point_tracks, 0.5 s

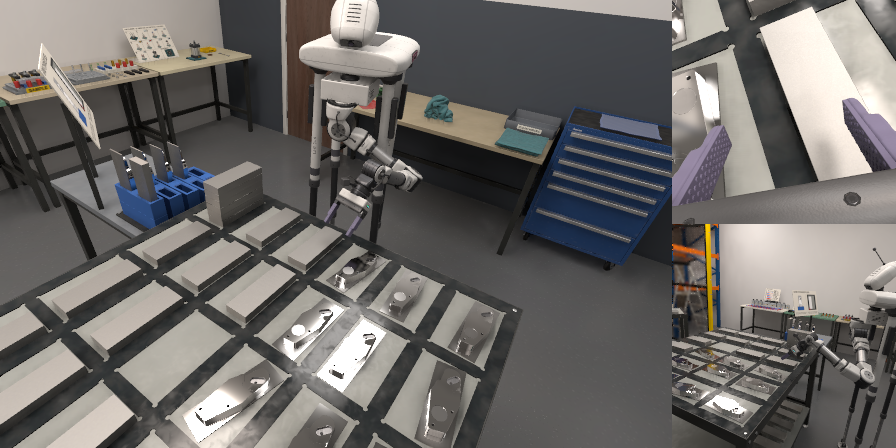R 8 8 1252, -54 84 -3, -72 -44 54, 91. Base. Camera 820, 6 -81 -58
0: (356.3, 195.4, 1.255)
1: (349.5, 232.8, 1.222)
2: (325.8, 218.2, 1.282)
base: (0.000, 0.000, 0.000)

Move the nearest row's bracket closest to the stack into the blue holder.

0: (356.3, 195.5, 1.255)
1: (349.5, 232.9, 1.222)
2: (325.7, 218.3, 1.282)
base: (0.072, 0.080, -0.001)
